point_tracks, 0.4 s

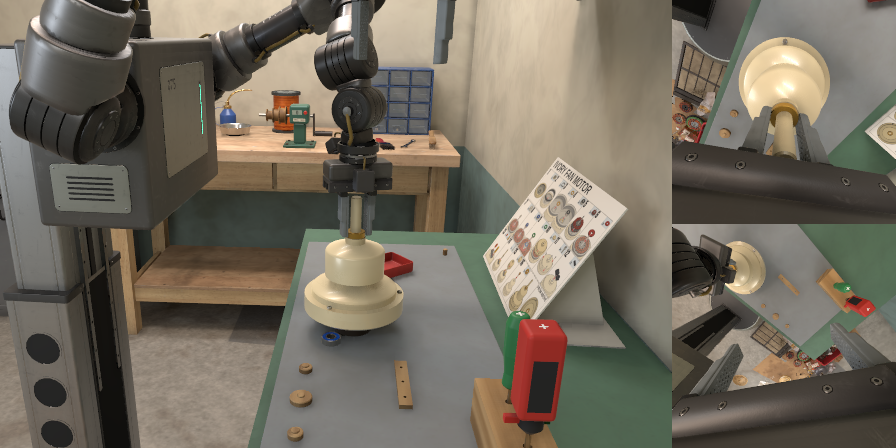R 81 -222 746, -2 95 32, 80 21 -57, 110. L 35 8 1011, -2 95 32, 96 -7 26, 32. Base. Camera 539, 2 -95 -32
0: (403.0, -50.6, 0.708)
1: (356.7, 49.5, 0.783)
2: (443.1, 53.2, 0.709)
10: (357.0, 160.3, 0.973)
11: (369.0, 226.4, 1.018)
12: (340.6, 228.5, 1.004)
base: (0.000, 0.000, 0.000)

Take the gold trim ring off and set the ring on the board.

10: (357.7, 143.7, 0.964)
11: (367.4, 211.4, 1.008)
12: (343.6, 212.9, 0.996)
